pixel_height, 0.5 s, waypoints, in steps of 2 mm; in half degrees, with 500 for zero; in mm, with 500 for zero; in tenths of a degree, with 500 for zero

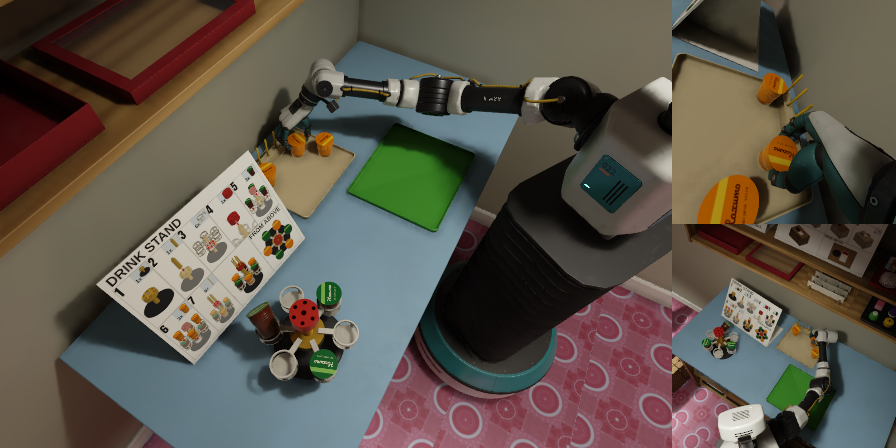R -119 885 868, 0 100 0, -89 0 -46, 45, tips 15 16 124, 24 76 125, 6 76 125, -10 40 62, -21 39 56. Base. Camera 1745, 0 84 54, 100 0 0

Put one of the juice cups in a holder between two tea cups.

R295131467500500500485t501514498i499492499m500493498r500501496l500501497 B500500500
